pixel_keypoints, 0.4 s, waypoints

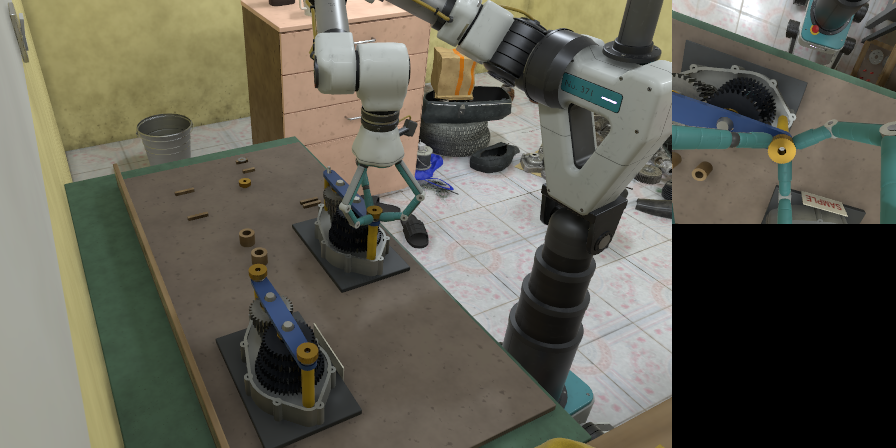R 66 8 1020, -1 81 58, 27 56 -78, 19, tips 0 -20 165, 13 8 166, -11 7 165. Base. Camera 1563, 1 -82 -57

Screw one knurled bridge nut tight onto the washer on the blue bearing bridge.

R539416499528494498543513499t500497501i502501501m498501501 B500500500
